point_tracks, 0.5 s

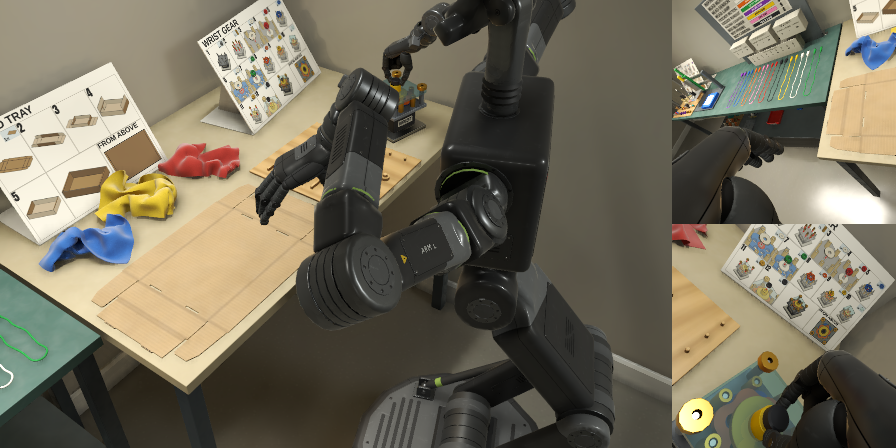R 168 -404 1916, 2 75 66, -86 -32 39, 10, tips 17 29 124, 16 63 125, 7 45 63, -10 43 56, -22 42 51. L -55 -28 1106, 3 77 64, 100 -7 4, 96, tips 15 12 123, 21 -106 124, 4 -106 125, -13 -107 122, -28 -104 102. Base. Camera 1069, -3 -77 -64
0: (397.2, 38.7, 1.837)
1: (400.1, 79.8, 1.910)
2: (390.4, 77.2, 1.922)
3: (0.017, 0.029, 0.124)
4: (0.016, 0.063, 0.125)
5: (0.007, 0.045, 0.063)
6: (-0.010, 0.043, 0.056)
7: (-0.022, 0.042, 0.051)
10: (295.8, 142.5, 1.029)
11: (336.6, 203.0, 1.108)
12: (264.7, 207.9, 1.103)
13: (0.015, 0.012, 0.123)
14: (0.021, -0.106, 0.124)
15: (0.004, -0.106, 0.125)
16: (-0.013, -0.107, 0.122)
17: (-0.028, -0.104, 0.102)
base: (0.000, 0.000, 0.000)

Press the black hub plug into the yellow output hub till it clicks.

0: (396.8, 41.2, 1.841)
1: (400.0, 82.2, 1.914)
2: (390.2, 79.6, 1.926)
3: (0.017, 0.028, 0.124)
4: (0.016, 0.064, 0.125)
6: (-0.011, 0.042, 0.056)
7: (-0.021, 0.042, 0.050)
10: (295.5, 142.3, 1.030)
11: (336.4, 202.8, 1.108)
12: (264.5, 207.8, 1.104)
base: (0.000, 0.000, 0.001)
